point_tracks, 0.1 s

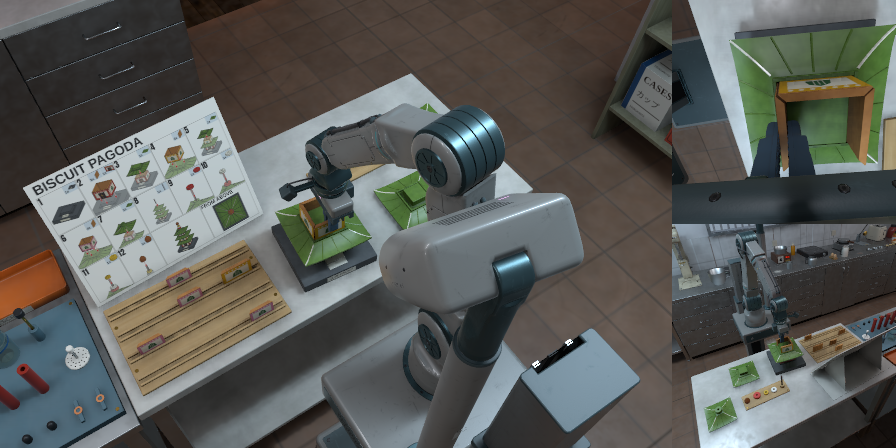R -10 -2 1311, 1 58 82, -45 -72 52, 7. Base. Camera 1195, -1 -58 -82
0: (329.4, 186.0, 1.213)
1: (333.3, 226.5, 1.304)
2: (327.5, 217.3, 1.318)
base: (0.000, 0.000, 0.000)

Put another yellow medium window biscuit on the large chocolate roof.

0: (329.4, 185.9, 1.213)
1: (335.1, 229.4, 1.300)
2: (325.7, 214.3, 1.322)
